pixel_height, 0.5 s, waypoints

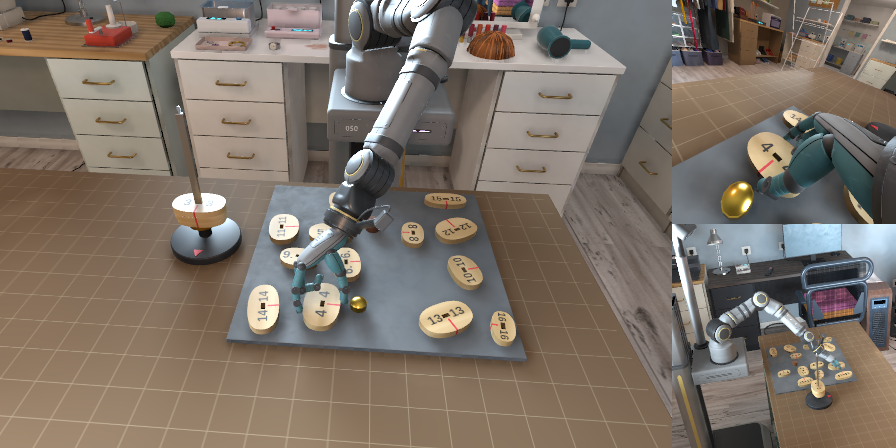R -16 527 474, 13 87 -48, -96 0 -26, 40, tips 12 3 104, 13 75 105, 5 37 63. Base. Camera 549, 1 62 79, 100 -1 0

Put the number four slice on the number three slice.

R321300023500499500483t501517499i501482499m500500495 B500500500
